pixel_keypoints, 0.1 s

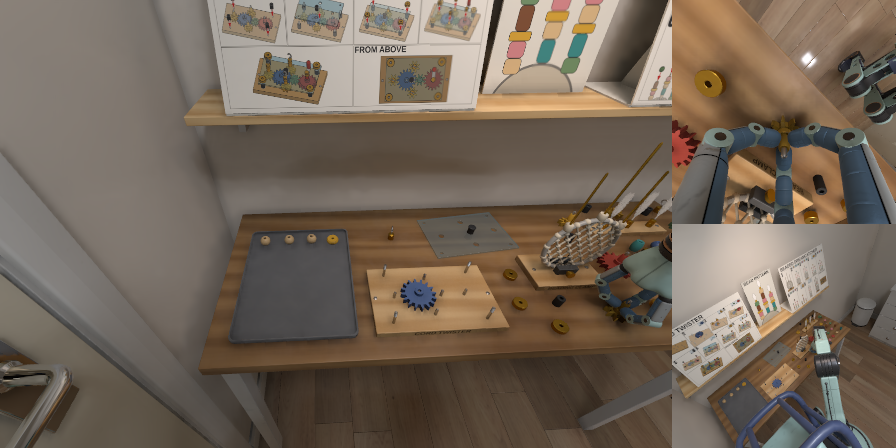R 552 163 561, 1 75 67, -96 20 -21, 8, tips 0 -12 134, 11 7 133, -10 5 134. Base. Head -3 42. Camera 518, 0 -74 -67

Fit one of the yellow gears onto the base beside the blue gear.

R828564501785621499777626502t500504496i494496495m506497494
